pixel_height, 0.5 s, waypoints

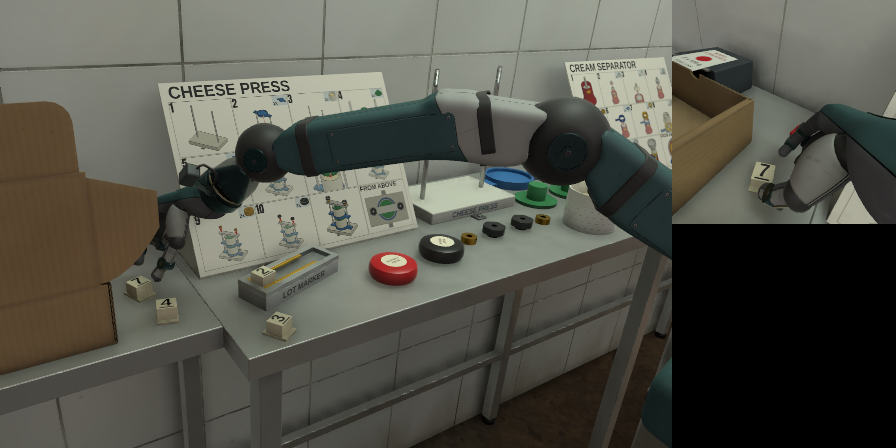R -244 386 709, -37 86 -34, -67 0 74, 25, tips 15 19 124, 15 75 126, 6 43 74. Base. Camera 430, 2 40 92, 100 -5 0

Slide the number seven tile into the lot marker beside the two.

R145271033500500500492t500505500i500494500m500500500
